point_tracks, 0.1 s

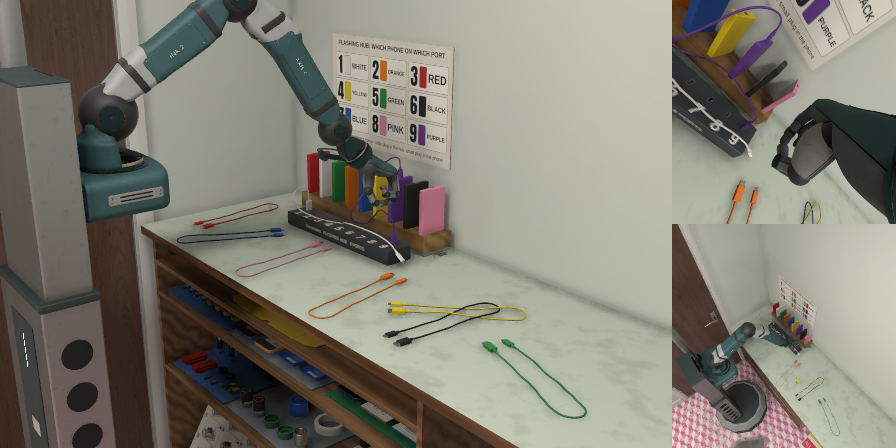R 116 -38 1941, 16 97 20, 83 -24 51, 0, tips 18 39 105, 19 54 107, 6 43 70. Base. Camera 732, -1 -95 -32
0: (377.2, 156.3, 1.917)
1: (381.4, 207.9, 1.936)
2: (388.2, 205.9, 1.946)
3: (0.018, 0.039, 0.105)
4: (0.019, 0.054, 0.107)
5: (0.006, 0.043, 0.070)
base: (0.000, 0.000, 0.000)

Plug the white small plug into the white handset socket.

0: (359.4, 160.3, 1.902)
1: (360.3, 211.8, 1.928)
2: (367.8, 210.1, 1.937)
3: (0.017, 0.042, 0.106)
4: (0.019, 0.051, 0.108)
5: (0.006, 0.044, 0.074)
